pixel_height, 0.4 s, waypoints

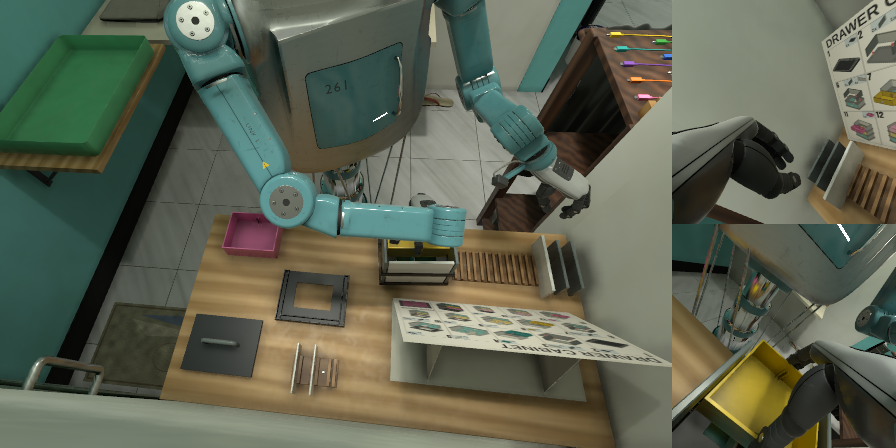R 148 753 398, -2 100 -1, 4 1 100, 96, tips 14 -16 121, 22 109 123, 4 107 126. L 431 664 383, 24 97 -8, -84 25 48, 16, tips 15 -31 124, 21 -62 125, 4 -62 125. Base. Camera 878, -5 88 48, 100 6 0

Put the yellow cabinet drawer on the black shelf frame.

R415226124499500499500t500497498i500504498m500503498 L555209213500501499501t500500500i500500500m500500500 B500500500
